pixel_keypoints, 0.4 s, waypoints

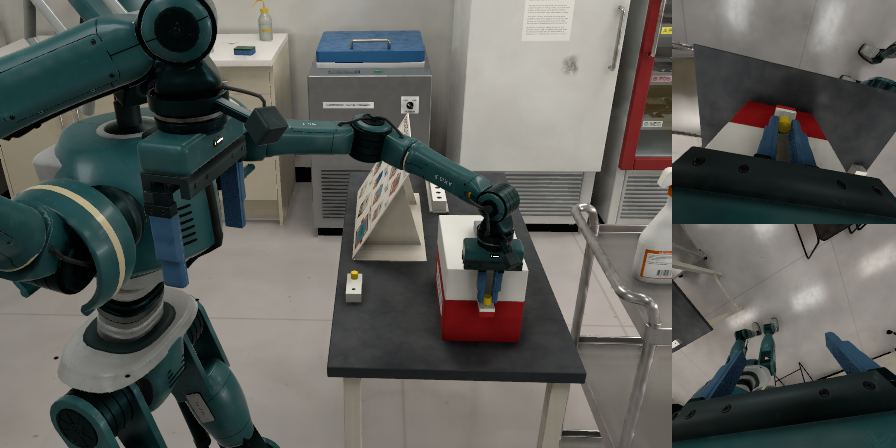R -125 18 643, 2 89 46, -31 44 -84, 110. L 304 144 1329, 1 88 47, -100 -3 7, 16. Base. Camera 880, -2 -89 -46

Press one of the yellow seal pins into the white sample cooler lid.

R358351501402484500339577501 L654543508643618507653618508 B500500500
